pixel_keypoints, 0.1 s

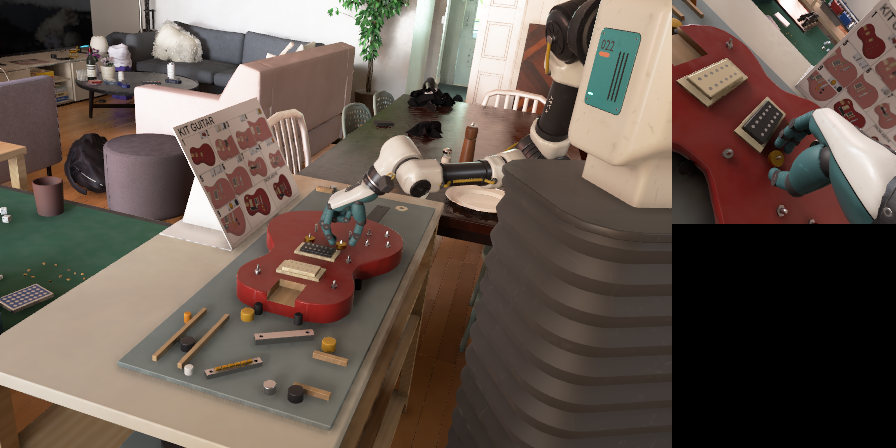R 15 32 1266, -7 91 41, -98 -14 12, 28, tips 15 26 125, 24 68 126, 7 68 125, -10 40 66, -21 39 60. Base. Camera 604, 9 -91 -40

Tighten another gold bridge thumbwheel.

R510443500514519506497520492t500499499i500501500m500501500l500500500 B500500500
